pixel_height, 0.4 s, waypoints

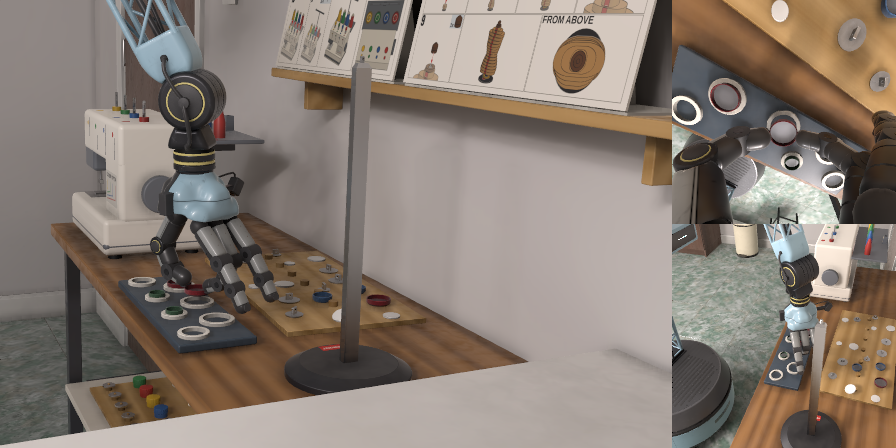R -190 377 1292, 2 100 4, 81 0 -59, 30, tips 0 -28 158, 30 116 164, 0 25 160, -30 116 164. Camera 418, 1 21 98, 100 -4 0

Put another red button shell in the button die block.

R196295027500500500497t500501499i500500500m500498499r500500500
